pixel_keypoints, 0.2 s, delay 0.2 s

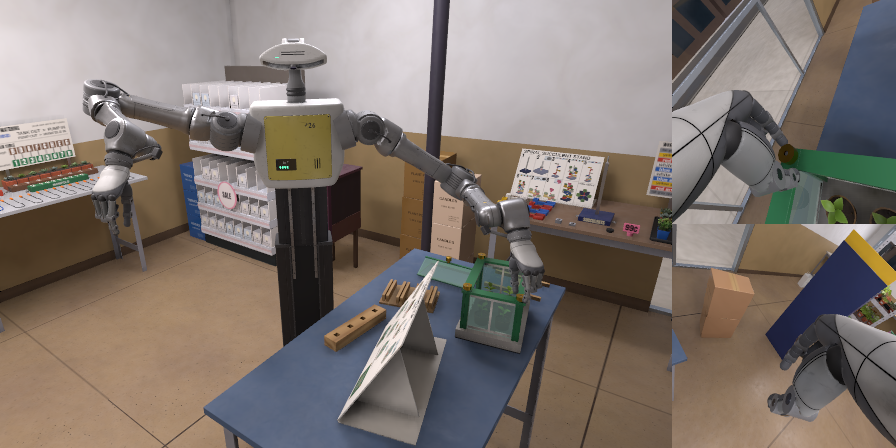R -538 4 1131, 2 93 37, -12 37 -92, 21, tips 14 24 134, 17 77 136, 7 47 80, -11 43 71. L 522 197 1276, 2 93 37, -19 -36 91, 19, tips 15 -26 134, 16 -76 135, 6 -46 79, -11 -43 71. Base. Camera 851, -2 -93 -37

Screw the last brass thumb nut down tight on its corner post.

R277432500290497497283504503t500500500i500500500m500500500r500500500 L689547496681600493687608499t500500500i500501500m500500500r500500500
